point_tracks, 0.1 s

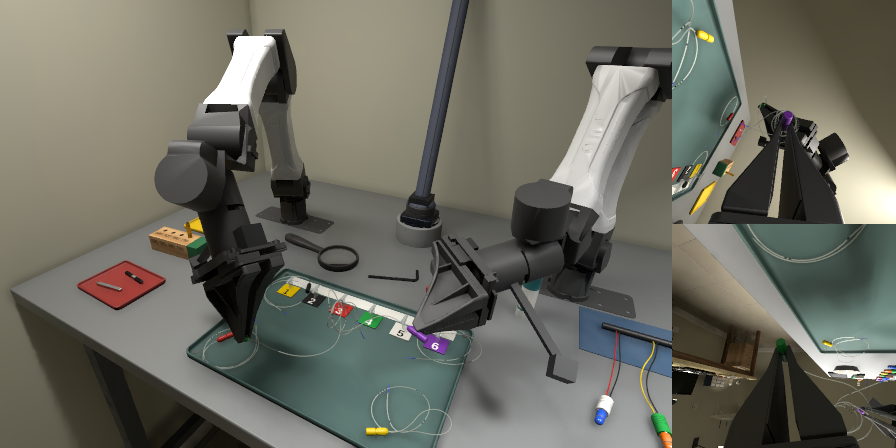R -120 137 484, 35 92 -16, 66 -13 74, 7. L 98 115 429, -95 27 -14, -12 -74 -66, 7. Camera 422, -1 -89 -46
0: (212.1, 243.2, 0.503)
1: (231.3, 335.0, 0.474)
2: (249.3, 327.9, 0.494)
10: (517.5, 293.7, 0.446)
11: (423.1, 318.6, 0.421)
12: (422.2, 332.1, 0.438)

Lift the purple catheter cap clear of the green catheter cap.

0: (215.1, 256.1, 0.492)
1: (241.8, 347.6, 0.482)
2: (257.8, 338.6, 0.497)
10: (517.5, 293.6, 0.446)
11: (423.0, 319.5, 0.422)
12: (422.3, 331.2, 0.437)
